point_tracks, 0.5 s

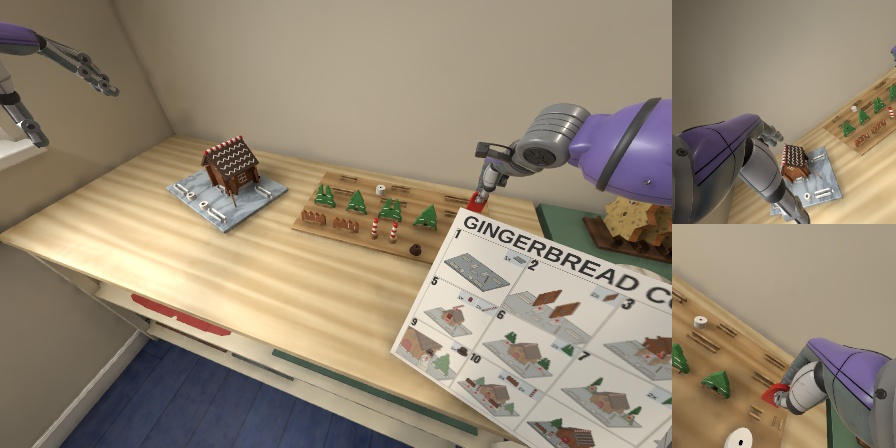R 337 -65 574, 0 70 71, 32 -68 66, 0, tips 15 38 124, 16 56 125, 7 45 63, -10 43 55. L -376 -162 354, 11 51 85, -40 81 -43, 96, tips 15 12 123, 21 -106 124, 4 -106 125, -13 -107 122. Base. Camera 512, 0 -70 -71
0: (504.8, 147.7, 0.488)
1: (479.6, 197.6, 0.567)
2: (479.0, 192.4, 0.580)
3: (0.015, 0.038, 0.124)
4: (0.016, 0.056, 0.125)
5: (0.007, 0.045, 0.063)
6: (-0.010, 0.043, 0.055)
10: (-44.6, 4.8, 0.252)
11: (37.0, 136.8, 0.329)
12: (106.5, 87.4, 0.379)
13: (0.015, 0.012, 0.123)
14: (0.021, -0.106, 0.124)
15: (0.004, -0.106, 0.125)
16: (-0.013, -0.107, 0.122)
base: (0.000, 0.000, 0.000)

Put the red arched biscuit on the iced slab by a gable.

0: (505.1, 147.5, 0.487)
1: (479.8, 197.4, 0.567)
2: (479.3, 192.3, 0.580)
3: (0.016, 0.048, 0.120)
4: (0.018, 0.046, 0.121)
6: (-0.010, 0.042, 0.056)
10: (-44.2, 4.8, 0.252)
11: (37.3, 136.8, 0.329)
12: (106.7, 87.4, 0.379)
base: (0.025, 0.041, -0.039)
